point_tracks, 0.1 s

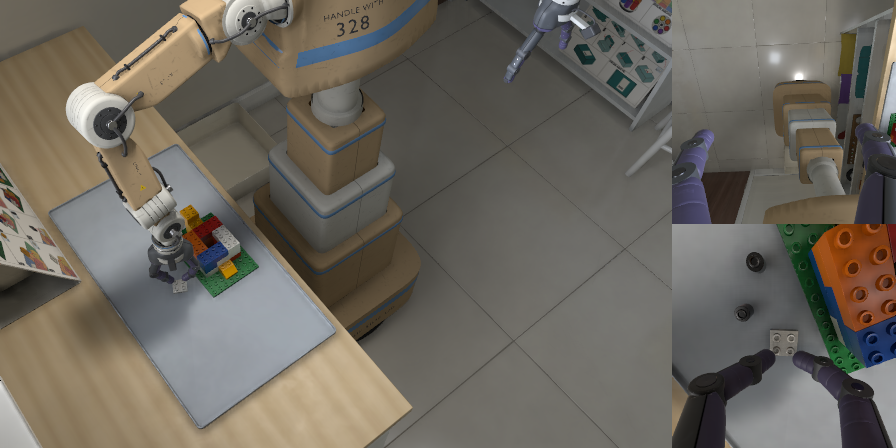R -351 118 1578, -6 54 84, 97 -16 17, 15, tips 0 -16 146, 0 16 147. L 374 -306 1321, -6 54 84, -78 50 -38, 126, tips 0 75 146, 0 -74 147. Base. Camera 1458, 6 -54 -84
0: (169.2, 249.0, 1.477)
1: (168.6, 277.9, 1.575)
2: (184.7, 275.2, 1.580)
3: (0.000, -0.016, 0.146)
4: (0.000, 0.016, 0.147)
10: (557.5, 6.3, 1.220)
11: (509.6, 74.4, 1.293)
12: (562.8, 41.9, 1.348)
13: (0.000, 0.075, 0.146)
14: (0.000, -0.074, 0.147)
base: (0.000, 0.000, 0.000)

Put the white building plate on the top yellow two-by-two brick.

0: (170.3, 253.0, 1.492)
1: (169.5, 281.4, 1.590)
2: (185.7, 278.6, 1.596)
10: (557.5, 6.5, 1.220)
11: (509.5, 74.5, 1.293)
12: (562.7, 42.1, 1.348)
